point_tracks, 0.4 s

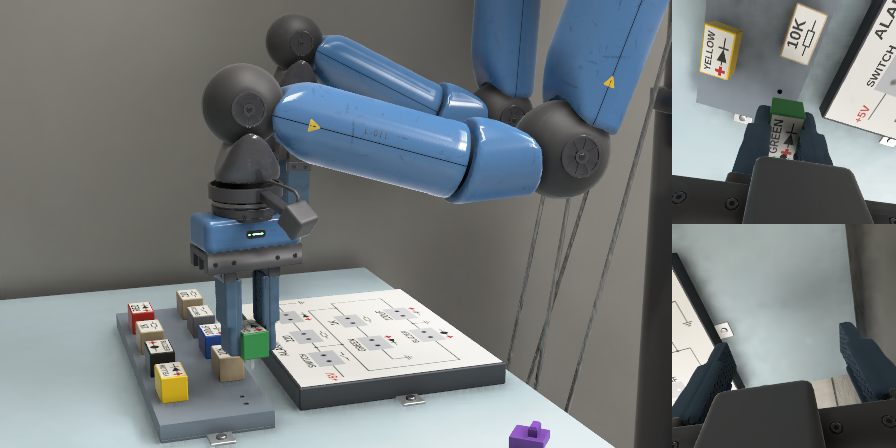R -64 -21 1377, -4 98 20, -22 -21 95, 94. L -84 109 973, 0 98 22, 90 -10 43, 25. Camera 1197, 0 -98 -22
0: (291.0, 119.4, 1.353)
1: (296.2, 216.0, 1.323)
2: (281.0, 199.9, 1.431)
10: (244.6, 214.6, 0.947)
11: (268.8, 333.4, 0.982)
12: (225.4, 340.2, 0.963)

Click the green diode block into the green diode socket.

0: (291.1, 119.4, 1.353)
1: (296.3, 216.0, 1.323)
2: (281.1, 199.9, 1.432)
10: (279.1, 197.9, 0.979)
11: (285.9, 313.7, 1.014)
12: (277.7, 319.6, 0.996)
